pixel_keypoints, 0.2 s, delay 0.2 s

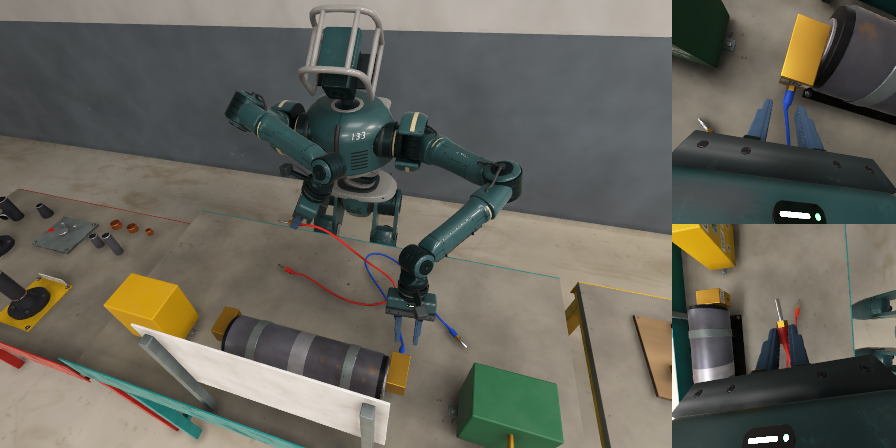R -105 -7 901, -43 55 71, 19 -72 67, 14. L 172 276 836, -3 93 36, -97 -11 21, 32. Base. Camera 918, -7 -70 -71

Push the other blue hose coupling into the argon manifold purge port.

R477453500459499505460491495 L591584510580649501602647513 B500500500
